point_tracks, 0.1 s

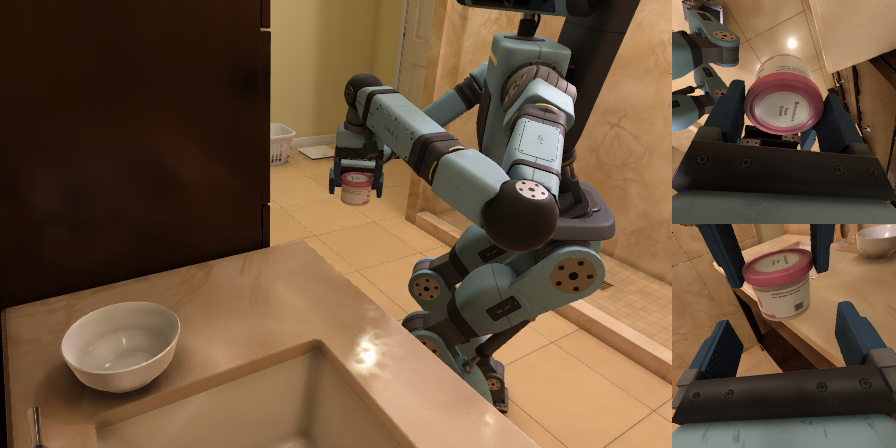R 45 -84 1093, -5 44 -90, -100 -8 2, 94. L 44 -96 1019, -6 90 44, -100 -8 2, 71. Camera 1396, 6 -90 -44
0: (355.6, 166.9, 1.200)
1: (380.6, 187.3, 1.092)
2: (329.5, 183.3, 1.094)
10: (361.0, 119.7, 0.967)
11: (334.3, 175.2, 1.020)
12: (377.9, 178.5, 1.018)

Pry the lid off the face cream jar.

0: (355.6, 166.8, 1.201)
1: (380.6, 187.1, 1.092)
2: (329.5, 183.2, 1.094)
10: (361.0, 119.3, 0.967)
11: (336.8, 175.1, 1.020)
12: (375.6, 178.0, 1.018)
